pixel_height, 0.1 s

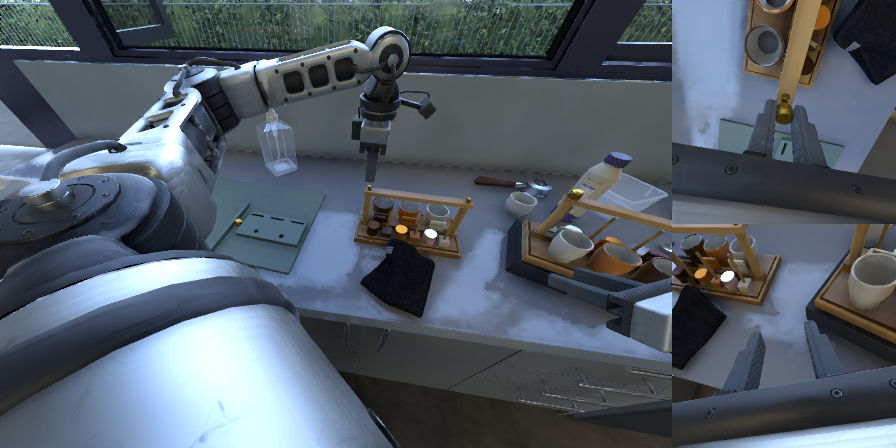R 377 316 191, -19 58 80, 97 0 23, 41. L 76 267 425, 0 100 1, -22 1 -98, 17. Base. Head 48 45. Camera 439, 0 71 71, 100 0 0

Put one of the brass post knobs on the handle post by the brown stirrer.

R571278124 L370175166499500499491 B500500500
